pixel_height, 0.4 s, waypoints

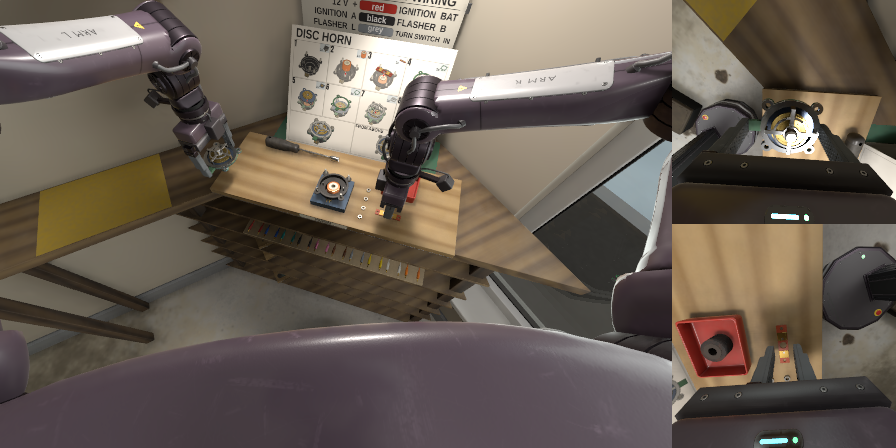R 133 540 357, 0 100 0, -33 0 -94, 26. L -296 483 476, 0 100 0, 32 0 95, 98. Base. Camera 590, 0 86 50, 100 0 0

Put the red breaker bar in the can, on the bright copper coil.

R387212031500500500500 L217156107500500500495 B500500500
